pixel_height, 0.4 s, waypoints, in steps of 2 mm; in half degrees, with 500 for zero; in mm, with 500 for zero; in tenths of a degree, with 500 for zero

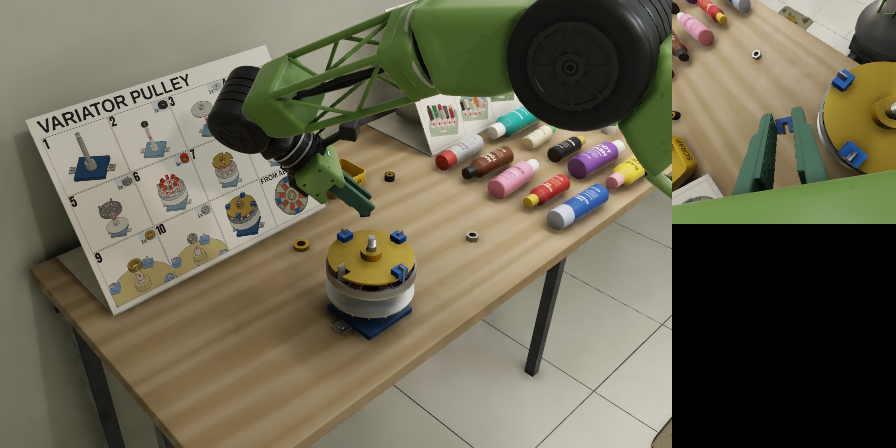R 51 577 861, 70 71 10, 15 0 -99, 18. Base. Camera 1495, 0 58 82, 100 0 0

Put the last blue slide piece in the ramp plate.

R357213477500457500491 B500500500
